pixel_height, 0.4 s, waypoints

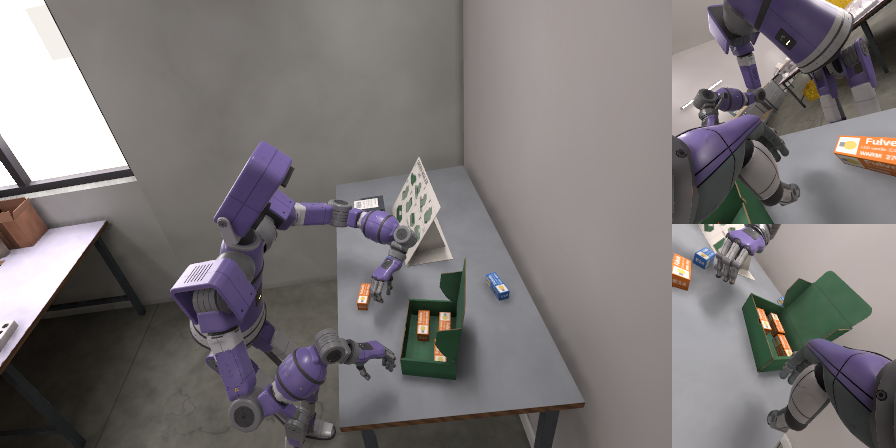R -73 1097 787, 11 99 -9, 86 -5 52, 48, tips 15 15 124, 21 78 125, 4 78 125, -12 80 122. L -31 1123 1111, -11 95 -28, 74 27 61, 43, tips 15 -18 124, 21 -76 126, 4 -75 125, -12 -76 122. Base. Camera 1226, -10 58 81, 98 17 0

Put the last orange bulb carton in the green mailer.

R375369130500500500501t500500500i500500500m500500500 L372288094503552491499t500499500i500500500m500500500r500500500 B500500500
